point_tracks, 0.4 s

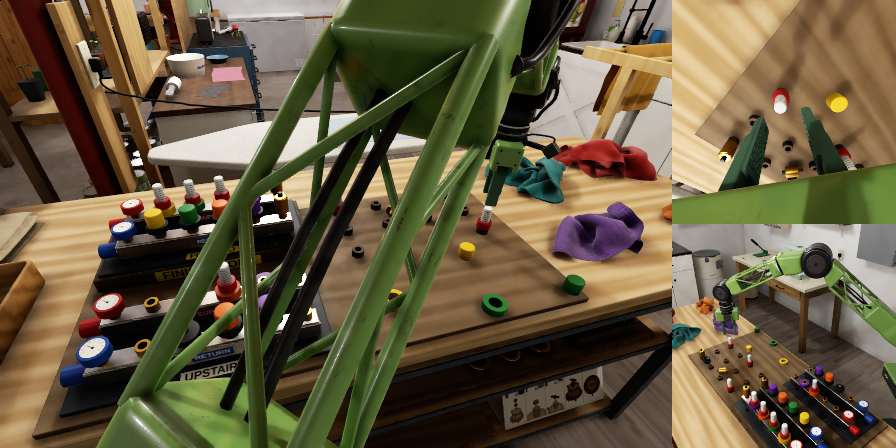R 330 -56 760, -1 81 58, -27 56 -79, 43. Base. Camera 1367, 0 -81 -59
0: (504.2, 144.4, 0.690)
1: (487.3, 190.0, 0.785)
2: (489.6, 204.7, 0.735)
base: (0.000, 0.000, 0.000)

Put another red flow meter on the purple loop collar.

0: (503.7, 151.6, 0.701)
1: (487.2, 195.4, 0.796)
2: (489.5, 210.4, 0.747)
